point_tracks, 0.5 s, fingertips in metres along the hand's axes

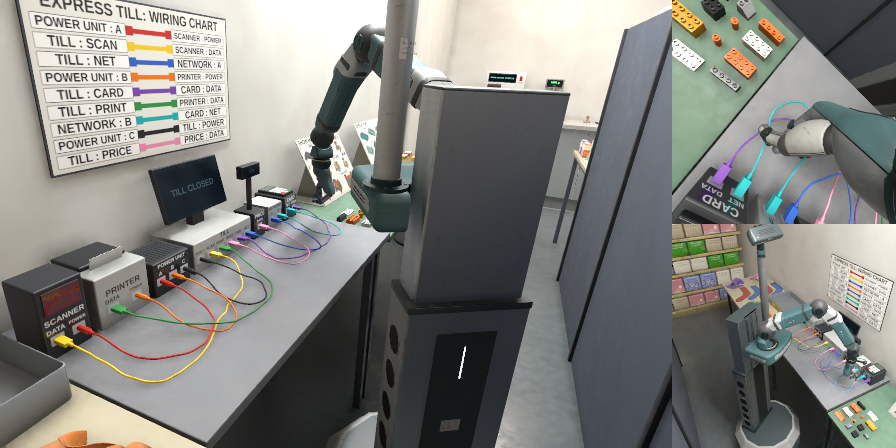R -79 -80 1458, -57 61 54, 67 73 -12, 0, tips 54 53 113, 21 45 119, 6 37 71. Base. Camera 1343, 5 -93 -36
0: (331.8, 177.5, 1.392)
1: (310.7, 198.3, 1.459)
2: (314.4, 202.4, 1.457)
3 thumb: (0.054, 0.053, 0.113)
4 index: (0.021, 0.045, 0.119)
5 middle: (0.006, 0.037, 0.071)
base: (0.000, 0.000, 0.000)

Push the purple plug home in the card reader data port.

0: (325.4, 178.3, 1.428)
1: (305.0, 198.7, 1.494)
2: (308.7, 202.7, 1.492)
3 thumb: (0.053, 0.053, 0.113)
